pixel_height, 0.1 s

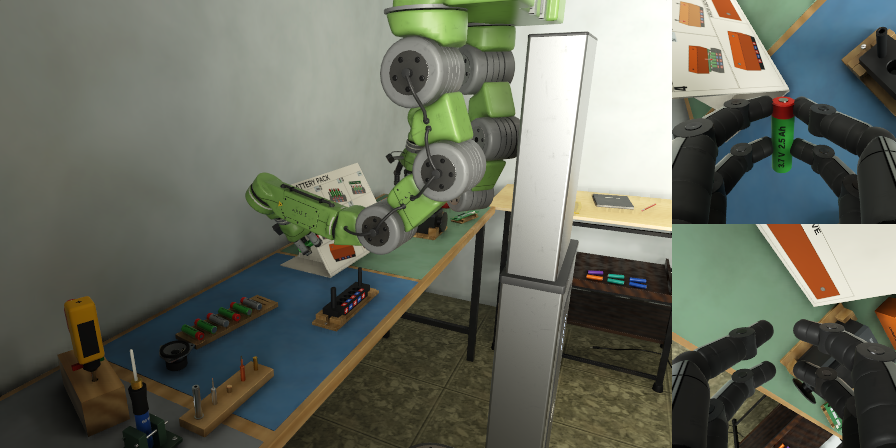R 220 383 1552, -12 94 32, -32 -34 88, 14, tips 18 -15 147, 18 15 146, -18 15 147, -18 -15 146. L -72 442 1232, 35 69 63, 38 51 -77, 11, tips 18 12 145, 18 -14 146, -18 -14 146, -18 12 145. Base. Camera 599, 0 30 95, 100 2 0

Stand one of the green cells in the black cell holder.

R405189216500500500501t500500500i500500500m500500500r500500500 L323238165515477478489t500469480i500546466m500546466r500457469 B500500500
